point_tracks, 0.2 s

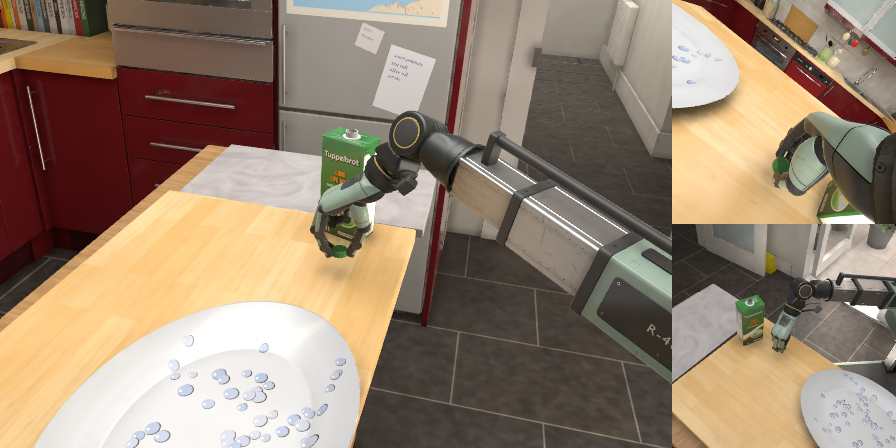R 7 41 1035, -4 88 48, -98 -12 13, 19, tips 14 30 123, 24 63 125, 6 64 125, -10 43 56. Camera 612, 4 -88 -48
0: (342.3, 182.5, 0.978)
1: (350.5, 249.3, 1.033)
2: (327.5, 246.4, 1.038)
3: (0.014, 0.030, 0.123)
4: (0.024, 0.063, 0.125)
5: (0.006, 0.064, 0.125)
6: (-0.010, 0.043, 0.056)

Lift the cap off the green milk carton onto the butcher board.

0: (342.0, 195.1, 0.989)
1: (345.6, 259.9, 1.045)
2: (331.8, 258.2, 1.048)
3: (0.015, 0.045, 0.119)
4: (0.022, 0.054, 0.122)
5: (0.006, 0.055, 0.122)
6: (-0.010, 0.042, 0.056)
